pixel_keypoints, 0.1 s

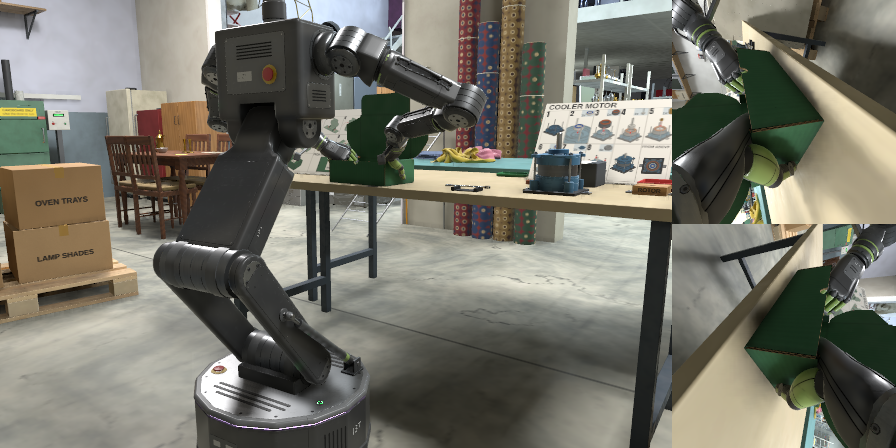R 214 -157 1743, 54 64 55, -66 -8 74, 3, tips 11 37 123, 17 55 123, 4 56 123, -12 56 121, -27 56 109. L 44 -186 1901, 44 61 66, -75 -16 64, 13, tips 16 -32 124, 21 -58 124, 4 -61 125, -13 -57 121, -27 -59 109. Base. Camera 968, -1 -98 -18

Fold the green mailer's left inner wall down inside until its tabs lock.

R546399500565435502562435498t509538479i503483492m500493496r500496499l500500500 L497391500509424498514425502t500494499i500501500m500500500r500499500l500499500 B500500500
